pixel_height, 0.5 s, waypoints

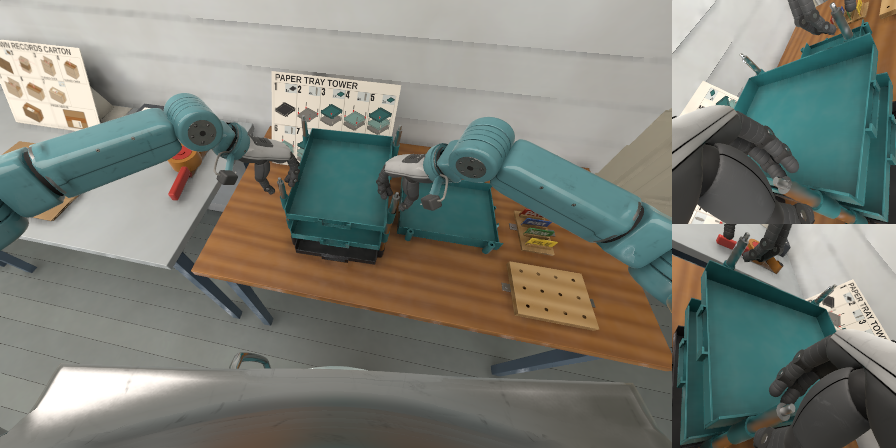R 127 452 369, 0 100 0, -62 0 78, 30, tips 15 24 124, 24 69 125, 7 69 126. L -125 451 410, 1 100 0, -80 0 -60, 30, tips 15 -24 124, 24 -69 125, 7 -69 125. Base. Camera 716, 0 83 56, 100 0 0

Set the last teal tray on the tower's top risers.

R401176315499511503501t500500500i500499500m500500500 L288171316501495500501t500501500i500499500m500500500 B500500500
